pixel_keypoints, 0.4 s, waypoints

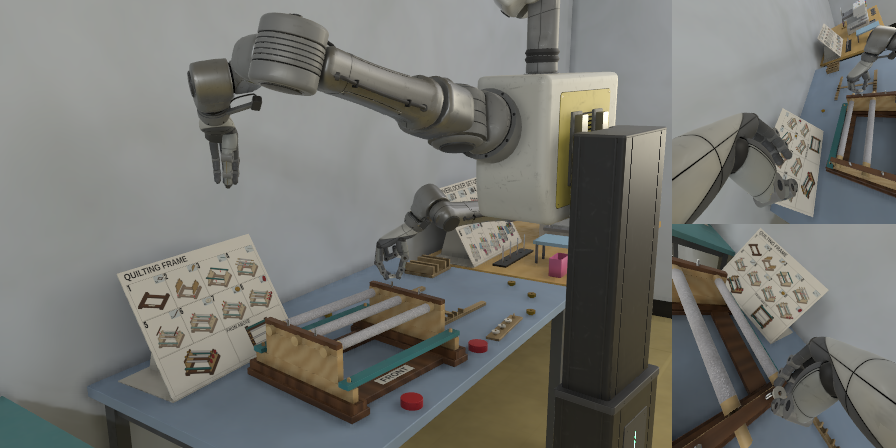R 156 139 1826, 4 97 22, -96 -2 26, 13, tips 16 34 134, 26 65 136, 7 62 135, -11 47 60. L -225 -95 1390, 3 97 22, 9 22 -97, 28, tips 15 -28 134, 25 -73 135, 7 -73 135, -11 -73 131. Base. Camera 739, -3 -97 -22

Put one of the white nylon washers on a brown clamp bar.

R554511500558574501551573499t499507498i499495498m500498499r500499500 L390347500393435500394429500t500501501m500500500r500500500 B500500500
